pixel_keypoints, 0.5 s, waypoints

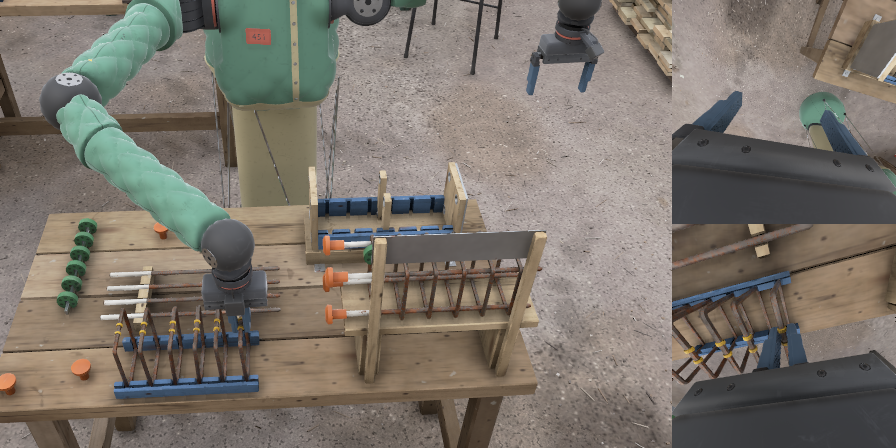R -178 188 1311, 1 73 68, 100 -6 5, 11. L 491 -305 1561, -2 73 68, -99 7 -10, 110. Base. Camera 1154, 2 -74 -68

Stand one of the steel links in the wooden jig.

R397574492398641492409640492 L731221500 B500500500
